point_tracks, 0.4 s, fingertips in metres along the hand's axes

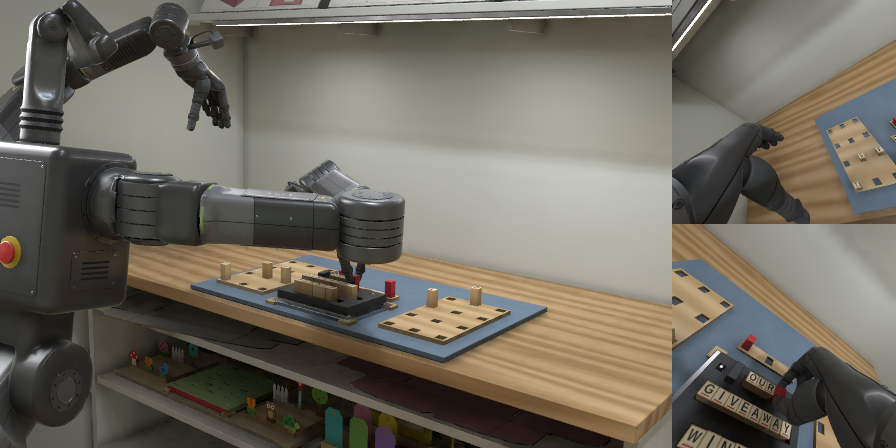R 36 100 1543, -1 98 22, 68 -15 72, 2, tips 15 34 124, 16 58 125, 7 45 63, -10 42 56, -22 42 51. L -268 -211 1667, -2 98 19, -47 16 -87, 96, tips 15 12 123, 21 -106 124, 4 -106 125, -13 -107 122, -28 -104 102. Base. Camera 466, 2 -98 -19
0: (354.7, 214.3, 1.516)
1: (349.8, 275.6, 1.535)
2: (357.4, 273.3, 1.551)
3 thumb: (0.015, 0.034, 0.124)
4 index: (0.016, 0.058, 0.125)
5 middle: (0.007, 0.045, 0.063)
6 ring: (-0.010, 0.042, 0.056)
7 little: (-0.022, 0.042, 0.051)
10: (207.3, 64.8, 1.644)
11: (190.4, 124.2, 1.617)
12: (224.1, 121.5, 1.717)
13 thumb: (0.015, 0.012, 0.123)
14 index: (0.021, -0.106, 0.124)
15 middle: (0.004, -0.106, 0.125)
16 ring: (-0.013, -0.107, 0.122)
17 little: (-0.028, -0.104, 0.102)
base: (0.000, 0.000, 0.000)

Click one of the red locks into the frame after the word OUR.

0: (354.2, 221.1, 1.518)
1: (349.8, 282.1, 1.537)
2: (356.5, 280.0, 1.552)
3 thumb: (0.020, 0.069, 0.106)
4 index: (0.023, 0.023, 0.106)
6 ring: (-0.011, 0.043, 0.056)
7 little: (-0.021, 0.042, 0.051)
10: (207.0, 64.7, 1.643)
11: (190.1, 124.1, 1.616)
12: (223.9, 121.4, 1.716)
